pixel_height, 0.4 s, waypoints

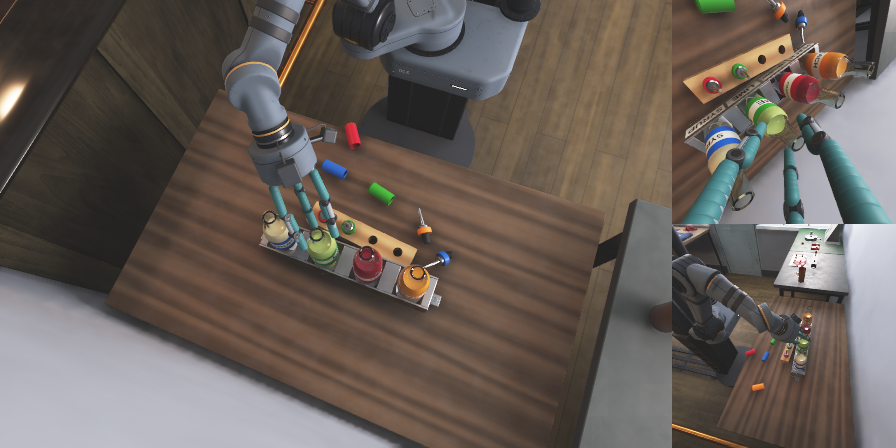R -103 795 236, 23 79 -56, 94 -32 -7, 55. Camera 984, -8 95 30, 100 8 0

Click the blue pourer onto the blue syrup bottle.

R314228193500500500501
